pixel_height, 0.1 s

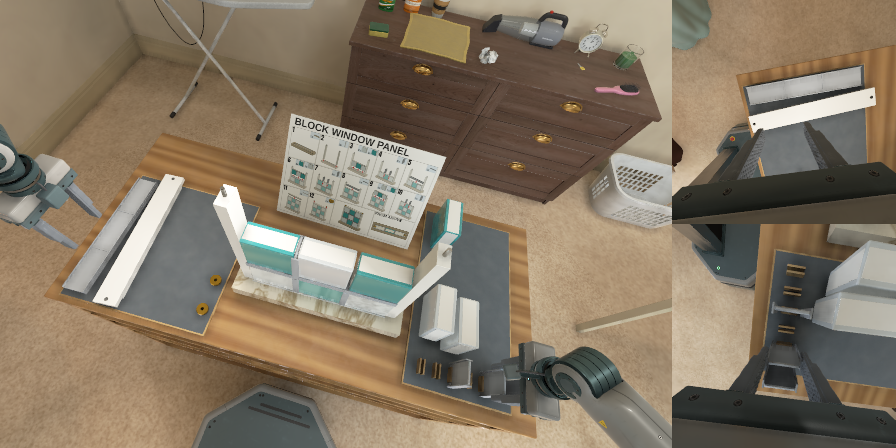R 454 786 37, 0 100 0, 25 0 97, 56. L -491 670 332, 0 100 0, 27 0 96, 70. Base. Camera 878, 9 87 48, 100 -10 0

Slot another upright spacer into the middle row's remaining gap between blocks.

R498382093500500500460 L083226197500515500500 B500500500
